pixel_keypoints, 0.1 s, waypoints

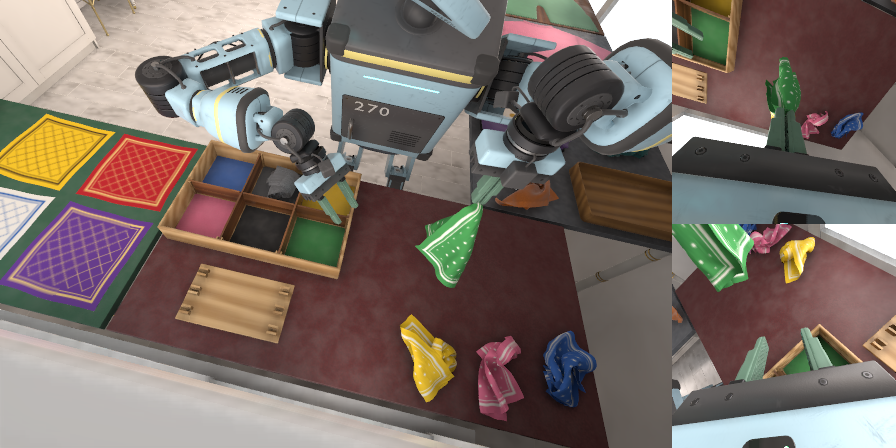R 19 -31 696, 50 74 45, -69 65 -31, 47. L 253 -50 528, -9 51 86, 99 15 2, 2. Base. Camera 793, 9 -51 -86

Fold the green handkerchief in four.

R496438512536483492521511488 L686381500647457501639456499 B499500500
